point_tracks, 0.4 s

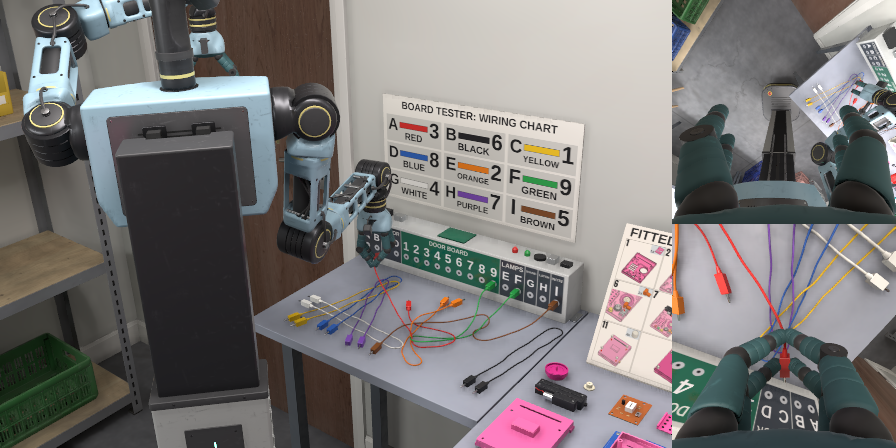R 98 85 1881, 5 91 40, -97 -5 23, 0, tips 18 -3 131, 19 6 132, -19 11 131, -19 -10 131. L -284 -303 1728, 5 91 40, 99 -9 8, 112, tips 19 66 131, 19 -66 131, -19 -66 131, -19 66 131. Base. Camera 936, -5 -91 -40
0: (373.2, 212.7, 1.832)
1: (378.6, 257.7, 1.878)
2: (370.7, 257.2, 1.883)
3: (0.018, -0.003, 0.131)
4: (0.019, 0.006, 0.132)
5: (-0.019, 0.011, 0.131)
6: (-0.019, -0.010, 0.131)
10: (203.4, 35.8, 1.679)
11: (239.0, 87.2, 1.733)
12: (180.5, 91.6, 1.723)
13: (0.019, 0.066, 0.131)
14: (0.019, -0.066, 0.131)
15: (-0.019, -0.066, 0.131)
16: (-0.019, 0.066, 0.131)
base: (0.000, 0.000, 0.000)

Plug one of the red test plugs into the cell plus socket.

0: (353.0, 197.2, 1.931)
1: (358.3, 240.8, 1.974)
2: (351.9, 239.1, 1.986)
3: (0.018, 0.026, 0.110)
4: (0.019, -0.036, 0.096)
5: (-0.019, -0.029, 0.101)
6: (-0.019, 0.029, 0.100)
10: (203.3, 35.7, 1.679)
11: (238.9, 87.1, 1.732)
12: (180.4, 91.6, 1.722)
